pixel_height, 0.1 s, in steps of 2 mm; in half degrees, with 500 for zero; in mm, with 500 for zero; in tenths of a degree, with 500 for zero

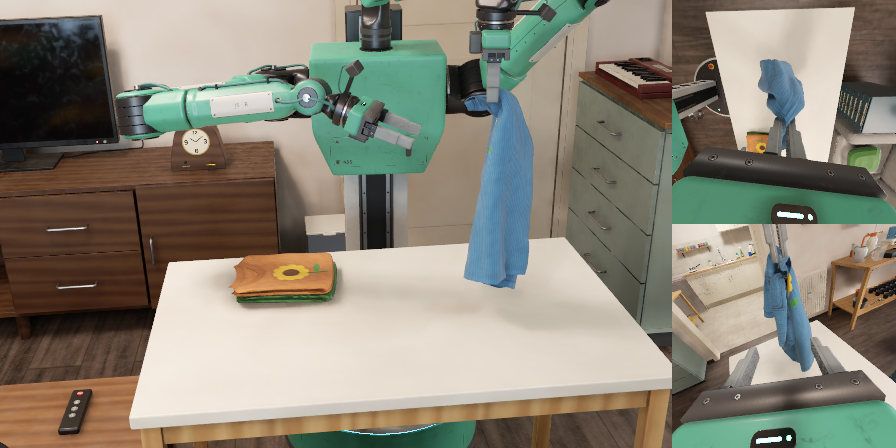R 130 456 1497, 91 34 -24, -26 1 -97, 76. L 274 366 1442, 0 100 0, -12 0 -99, 7. Base. Camera 1586, -1 39 92, 100 3 0

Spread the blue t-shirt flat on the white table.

R425133567499496497488 L491093611500500500501 B500500500
